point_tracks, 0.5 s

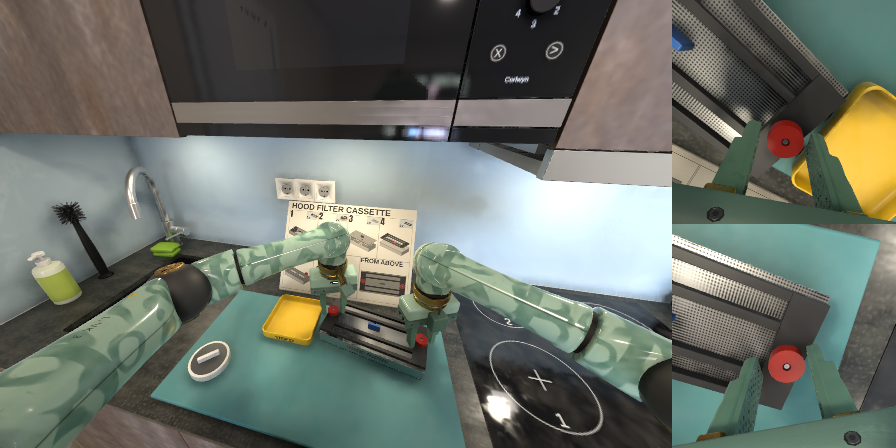R 193 260 510, 2 89 45, 98 -10 16, 38. L -7 221 589, 1 90 44, -99 7 -11, 38. Base. Camera 538, 0 -89 -45
0: (428.5, 298.0, 0.456)
1: (407.9, 339.7, 0.505)
2: (431.5, 335.0, 0.514)
10: (331.8, 270.4, 0.535)
11: (321.4, 308.2, 0.585)
12: (343.5, 305.7, 0.592)
base: (0.000, 0.000, 0.000)

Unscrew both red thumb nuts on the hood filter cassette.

0: (428.8, 298.3, 0.456)
1: (409.3, 328.9, 0.530)
2: (431.6, 347.3, 0.488)
10: (332.0, 270.8, 0.534)
11: (326.9, 300.3, 0.610)
12: (338.9, 314.8, 0.566)
